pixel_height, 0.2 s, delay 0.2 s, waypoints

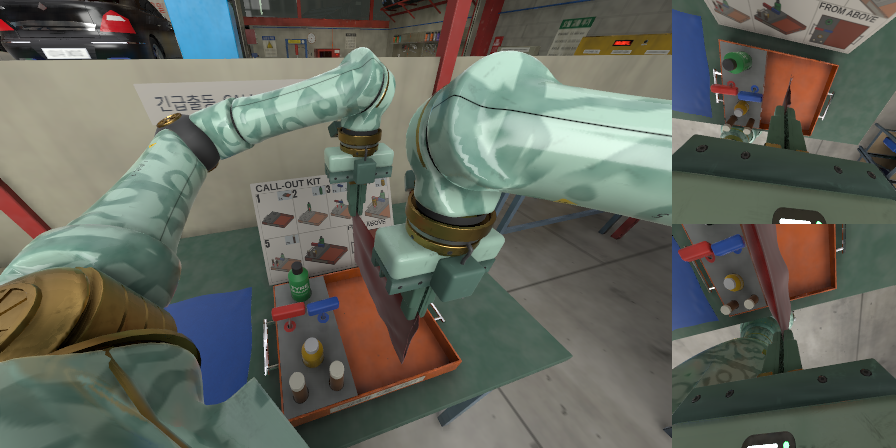R 98 255 158, 0 100 -2, 97 0 25, 3. L 39 253 373, 1 100 0, 97 -1 23, 3. Base. Head 40 38. Camera 560, 0 62 79, 100 0 0

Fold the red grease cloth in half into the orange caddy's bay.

R370336186501500501502 L334245188500499500502
